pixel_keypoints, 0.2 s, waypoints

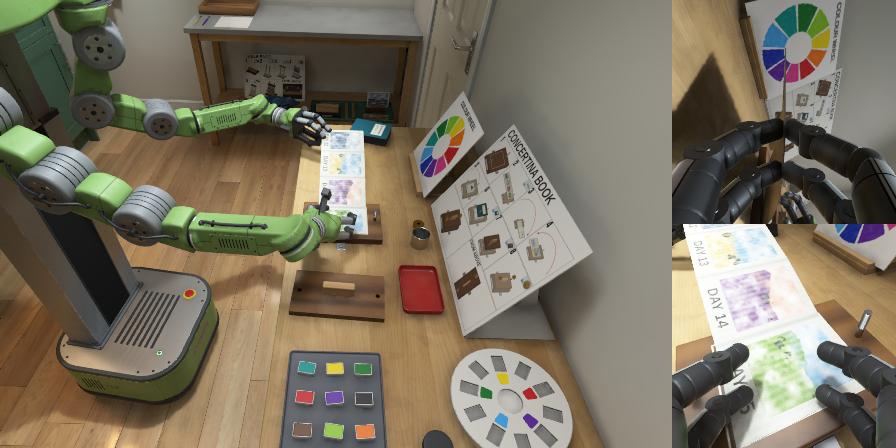R 0 -13 1031, 33 -16 93, 92 29 -28, 50, tips 18 -33 147, 18 33 146, -18 33 146, -18 -33 146. L -35 -277 1256, 87 39 -31, 3 -65 -76, 0, tips 18 5 146, 18 -6 146, -18 -7 146, -18 5 146. Base. Camera 1539, 3 -73 -68

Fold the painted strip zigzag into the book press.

R482503500486484501513498499t500500500i500501500m500501500r500500500 L454335460487351460488362469t500488494i500516492m500518490r500481489 B500500500
